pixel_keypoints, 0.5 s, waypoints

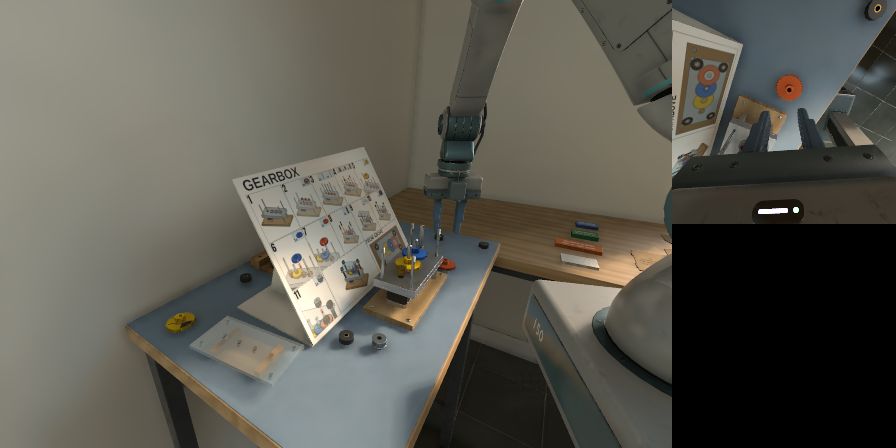R 252 7 711, 1 93 36, 100 1 -6, 34. Base. Camera 1231, -1 -93 -37

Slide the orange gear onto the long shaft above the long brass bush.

R614479555597550548619548558 B500500500
